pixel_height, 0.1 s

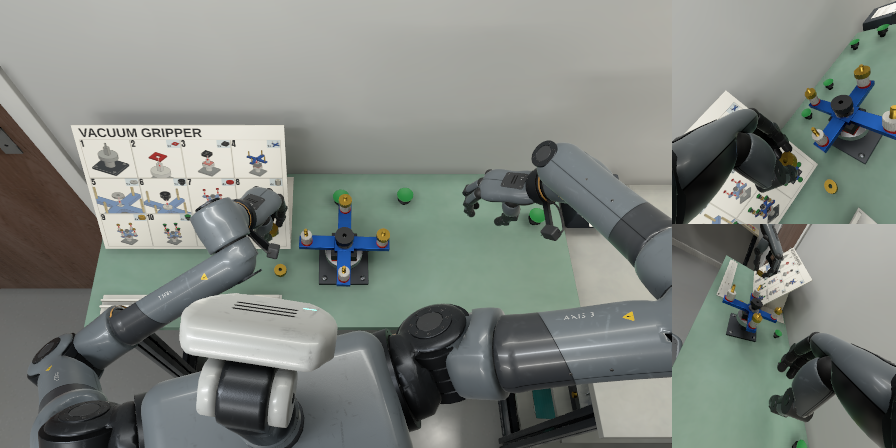R 291 930 489, 0 100 1, -86 0 50, 36, tips 17 21 123, 26 73 125, 6 73 125, -13 40 67. L -124 959 474, 2 100 -1, -37 0 -93, 18, tips 17 -28 124, 25 -64 125, 6 -63 125, -13 -42 57. Camera 1141, 0 89 45, 100 0 0

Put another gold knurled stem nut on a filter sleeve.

R486213211t500500500i500501500m500500500r500500499 L293220203500477501485t501487497i500506498m500507497r500500500
